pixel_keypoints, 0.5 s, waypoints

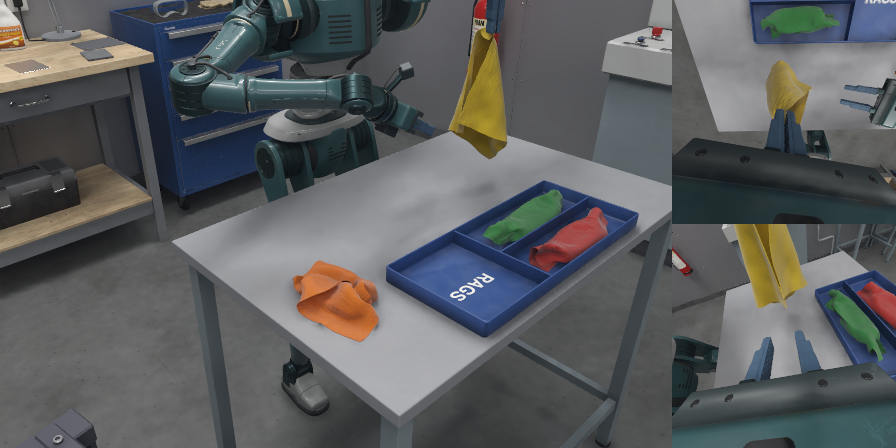R 182 -205 1297, 69 18 70, 60 41 -69, 31. L 331 -415 1292, 1 88 48, -88 24 -40, 3. Base. Camera 665, -2 -87 -49

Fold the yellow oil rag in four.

R550327502577348501594358501 L662128499652207500658205498 B500500500
